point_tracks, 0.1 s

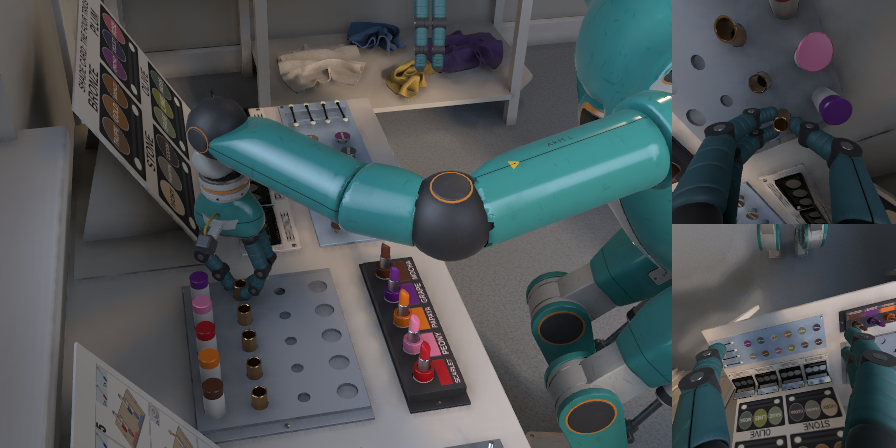R 124 -262 1282, 0 80 60, 0 60 -80, 126, tips 0 -75 146, 12 74 147, -12 74 147. L -128 76 1208, 4 80 59, -94 -16 29, 9, tips 0 13 145, 12 -15 146, -12 -12 147. Camera 816, 0 -80 -60
0: (429.3, -49.1, 1.210)
1: (419.6, 13.0, 1.341)
2: (428.1, 59.0, 1.224)
3: (0.000, -0.075, 0.146)
4: (0.012, 0.074, 0.147)
5: (-0.012, 0.074, 0.147)
10: (227.2, 206.4, 1.137)
11: (227.1, 278.8, 1.212)
12: (247.4, 282.9, 1.204)
13: (0.000, 0.013, 0.145)
14: (0.012, -0.015, 0.146)
15: (-0.012, -0.012, 0.147)

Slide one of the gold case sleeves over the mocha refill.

0: (429.4, -49.2, 1.210)
1: (419.7, 13.0, 1.341)
2: (428.3, 58.9, 1.224)
10: (234.1, 196.9, 1.130)
11: (236.6, 270.9, 1.205)
12: (250.6, 273.6, 1.199)
13: (0.000, 0.008, 0.143)
14: (0.012, -0.010, 0.145)
15: (-0.012, -0.007, 0.145)
